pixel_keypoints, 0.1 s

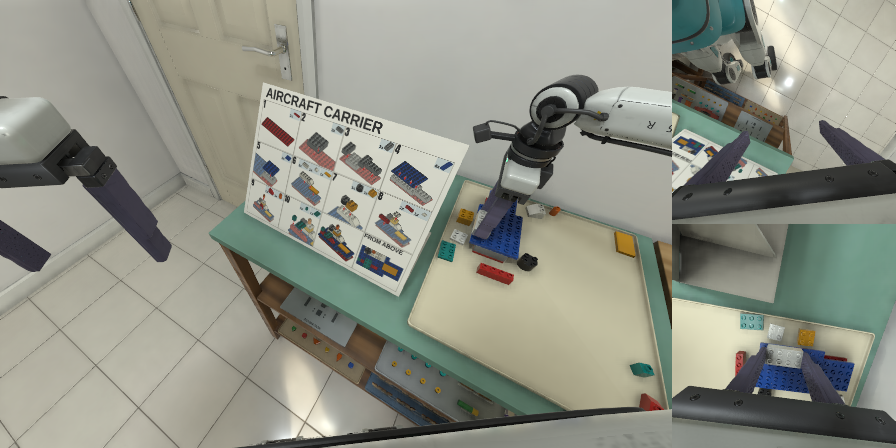R 324 -7 577, 1 64 77, 48 -68 56, 63. L -274 33 304, 0 64 77, -100 7 -6, 128. Base. Camera 499, 0 -64 -77

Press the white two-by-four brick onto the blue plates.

R671444532641520533646488521 L164415510197547506330532506 B500500500
